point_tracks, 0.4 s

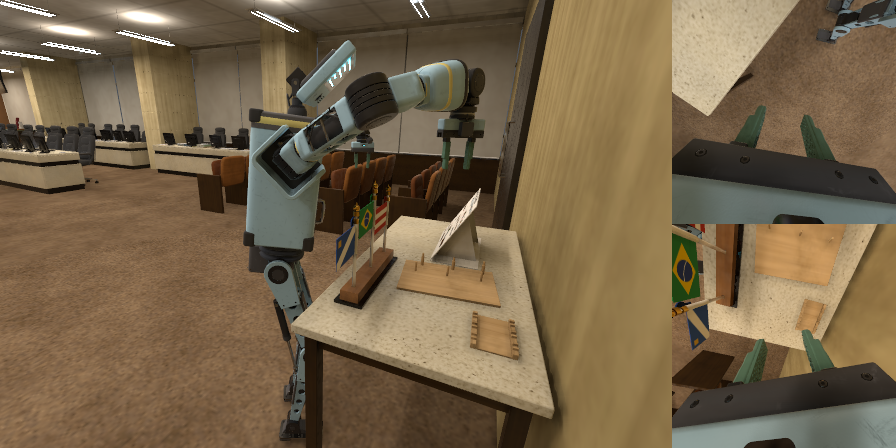R 335 -165 884, -1 95 30, 100 0 6, 50. L 136 -304 1652, -1 95 31, -99 3 -10, 50. Base. Camera 568, 2 -95 -31
0: (460.7, 118.4, 0.848)
1: (442.7, 163.7, 0.882)
2: (467.1, 163.8, 0.886)
10: (361.8, 141.1, 1.615)
11: (354.4, 164.8, 1.648)
12: (367.6, 164.7, 1.656)
base: (0.000, 0.000, 0.000)

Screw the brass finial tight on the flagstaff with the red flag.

done
